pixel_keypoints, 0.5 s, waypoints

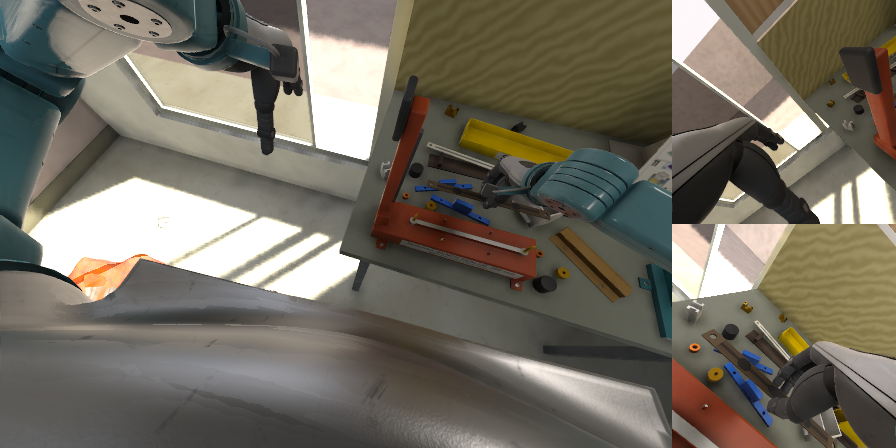R 320 -56 527, 0 43 90, 31 -86 41, 15, tips 15 31 125, 24 61 125, 7 61 126. L -77 -155 355, 0 43 90, -24 88 -42, 96, tips 15 12 123, 21 -106 124, 4 -106 125. Base. Camera 1360, 0 -43 -90

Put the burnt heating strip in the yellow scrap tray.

R690402498650465504651453493t501504499i500498499m499497499 L420185495 B550487500
